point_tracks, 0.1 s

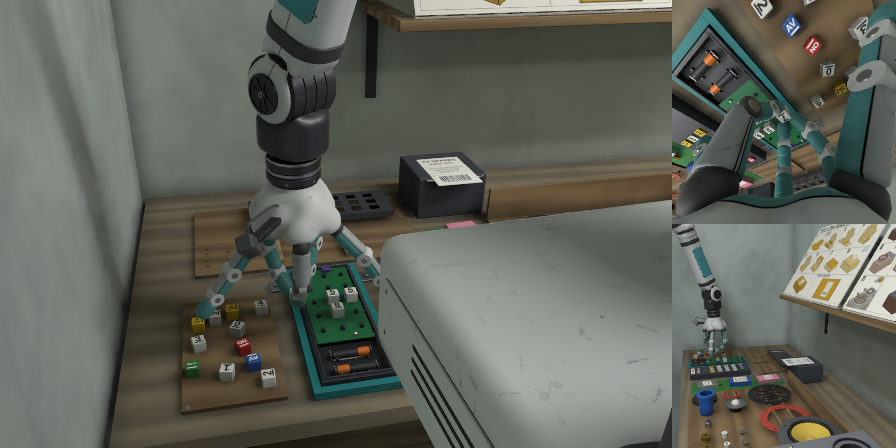R -48 78 737, -2 86 51, -20 -51 84, 15, tips 0 -15 147, 108 -35 133, 10 13 147, -9 13 147, -104 -34 136. Base. Camera 1289, 0 -89 -46
0: (293.2, 200.2, 0.676)
1: (297.3, 296.2, 0.723)
2: (293.0, 278.9, 0.752)
3: (0.000, -0.015, 0.147)
4: (0.108, -0.035, 0.133)
5: (0.010, 0.013, 0.147)
6: (-0.009, 0.013, 0.147)
7: (-0.104, -0.034, 0.136)
base: (0.000, 0.000, 0.000)

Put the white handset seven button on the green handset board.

0: (316.1, 208.5, 0.680)
1: (316.9, 297.7, 0.737)
2: (313.9, 287.1, 0.754)
3: (0.000, -0.011, 0.145)
4: (0.108, -0.035, 0.134)
5: (0.008, 0.011, 0.145)
6: (-0.007, 0.010, 0.145)
